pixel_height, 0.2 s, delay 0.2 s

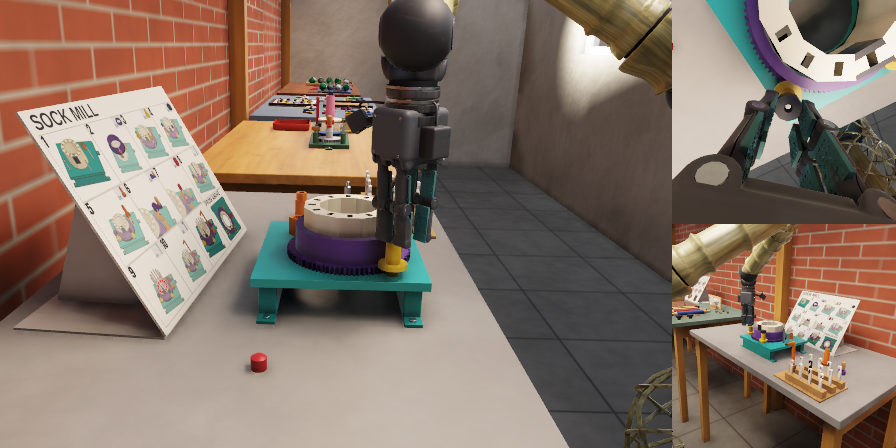R 91 216 687, 0 100 0, 74 0 67, 25. Base. Camera 346, 1 30 95, 100 -3 0

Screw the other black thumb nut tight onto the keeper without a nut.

R393227128500604500491 B500500500
